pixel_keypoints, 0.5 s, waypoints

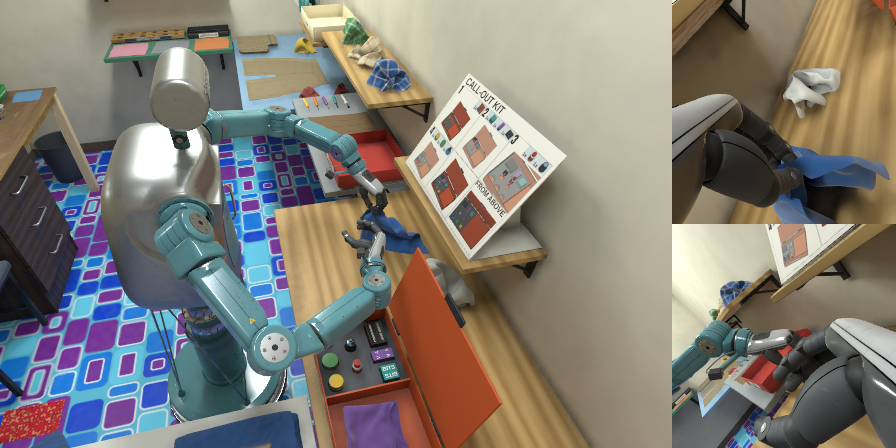R 48 15 1144, -65 -42 63, 76 -43 49, 39, tips 15 20 124, 21 74 125, 4 74 125. L 122 -47 1368, 12 79 61, -81 -28 52, 0, tips 16 -44 122, 20 -58 125, 4 -54 123. Base. Camera 1012, 0 -75 -66

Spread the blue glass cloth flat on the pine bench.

R548537500507515498525499502t500500500i500499500m500499500 L519403452518452456523455455t502479490i500519492m500504498 B500500500
